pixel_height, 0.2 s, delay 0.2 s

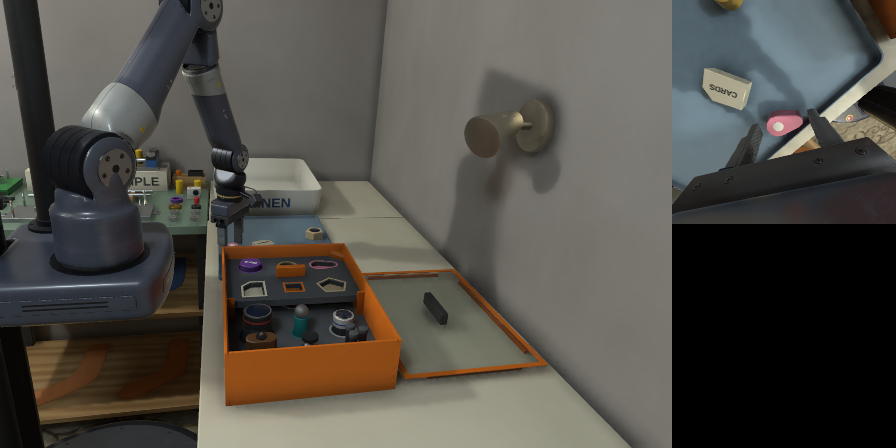R -231 503 1124, 0 100 -1, -29 -1 -96, 67. Base. Camera 533, 2 36 93, 100 -7 0

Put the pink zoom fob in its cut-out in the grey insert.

R230243030500500500471 B500500500
